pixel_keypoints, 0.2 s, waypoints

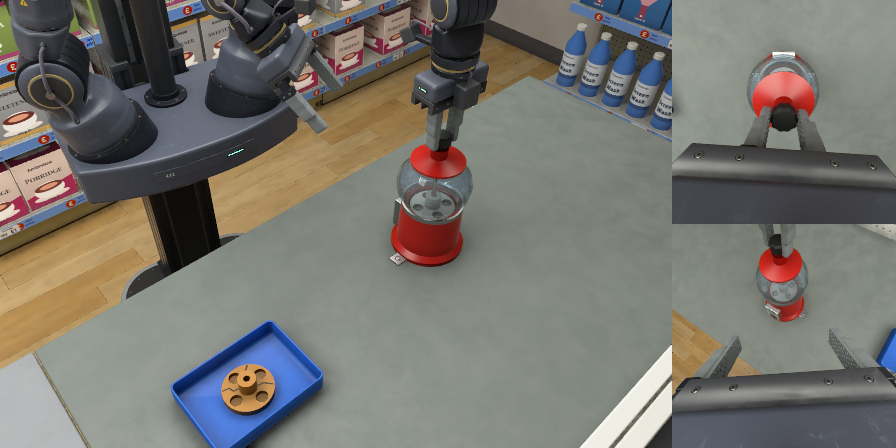R -15 -193 941, 63 64 44, -21 68 -70, 110. L 170 -139 940, 0 71 70, 81 -41 42, 32. Base. Camera 1590, 0 -72 -70

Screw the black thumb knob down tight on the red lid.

R440233500498288500480353500 L615268501619360502590379499 B500500500
